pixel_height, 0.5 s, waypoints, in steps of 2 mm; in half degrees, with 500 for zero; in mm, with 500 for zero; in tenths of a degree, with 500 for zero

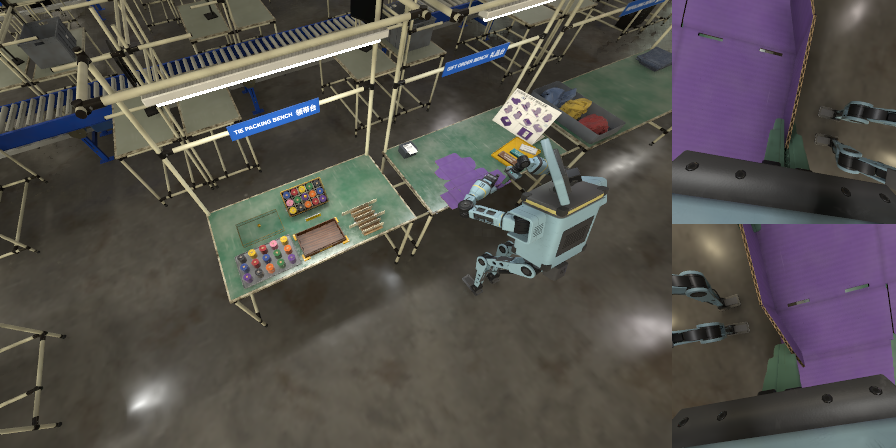R 1245 1693 1373, -23 97 -12, -43 1 90, 0. L 1099 1708 1296, 33 93 18, 44 1 -90, 3. Base. Camera 2548, -3 85 52, 100 4 0

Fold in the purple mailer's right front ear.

R492181427498501503500 L486191418499500500498 B500500500
